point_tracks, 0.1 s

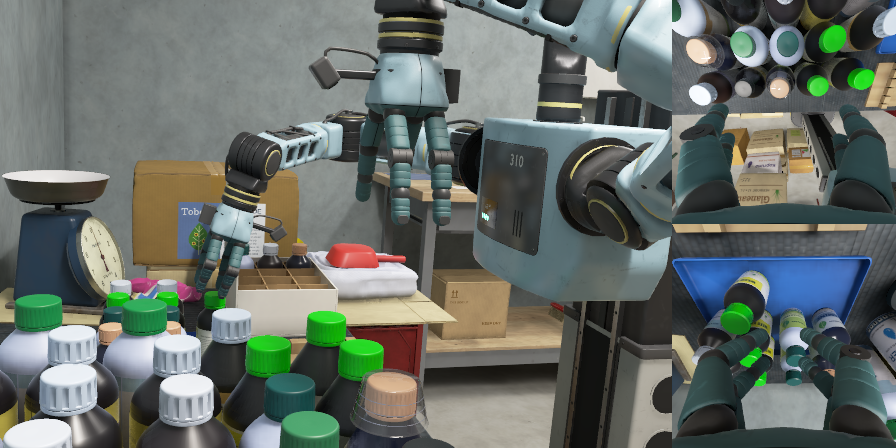R -205 97 1145, -34 94 10, 24 18 -95, 32, tips 18 -24 131, 19 24 131, -19 25 131, -19 -25 131. L 60 -24 657, -5 98 18, -21 -18 96, 112, tips 19 66 131, 19 -66 131, -19 -66 131, -19 66 131. Base. Camera 1226, 6 -98 -18
0: (234.2, 213.5, 1.134)
1: (209.5, 277.5, 1.170)
2: (211.7, 285.9, 1.120)
3: (0.018, -0.024, 0.131)
4: (0.019, 0.024, 0.131)
5: (-0.019, 0.025, 0.131)
6: (-0.019, -0.025, 0.131)
10: (407.2, 68.3, 0.636)
11: (379.5, 188.3, 0.721)
12: (420.7, 209.0, 0.594)
13: (0.019, 0.066, 0.131)
14: (0.019, -0.066, 0.131)
15: (-0.019, -0.066, 0.131)
16: (-0.019, 0.066, 0.131)
base: (0.000, 0.000, 0.000)

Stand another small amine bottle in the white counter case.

0: (213.6, 221.6, 1.070)
1: (187.3, 289.0, 1.105)
2: (188.6, 298.3, 1.055)
4: (0.019, 0.024, 0.132)
5: (-0.019, 0.024, 0.131)
6: (-0.019, -0.024, 0.131)
10: (407.1, 67.9, 0.636)
11: (379.5, 187.9, 0.721)
12: (420.7, 208.7, 0.594)
